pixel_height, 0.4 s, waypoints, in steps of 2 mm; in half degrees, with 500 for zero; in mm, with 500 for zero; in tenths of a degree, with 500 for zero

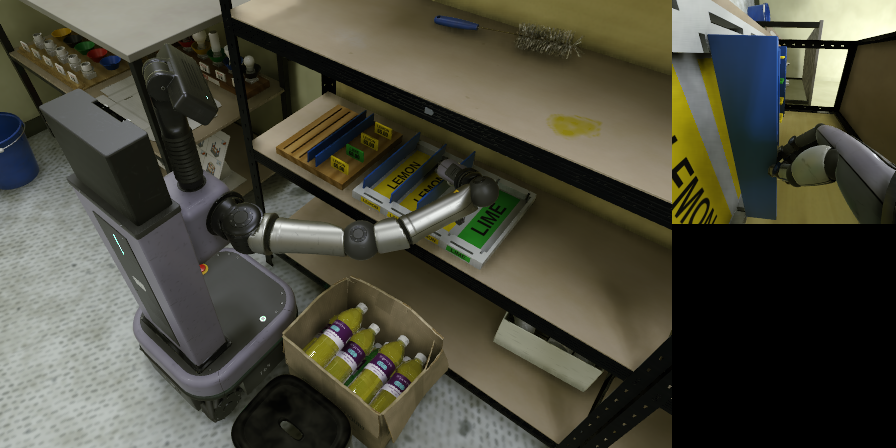R 296 842 941, 28 70 66, -74 -28 61, 0, tips 12 35 105, 18 47 106, 3 45 106, -11 40 102. Base. Camera 1521, 0 74 67, 100 0 0

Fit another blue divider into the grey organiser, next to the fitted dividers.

R448175339502500502507t500495500i500505500m500505500r500505500 B500500500
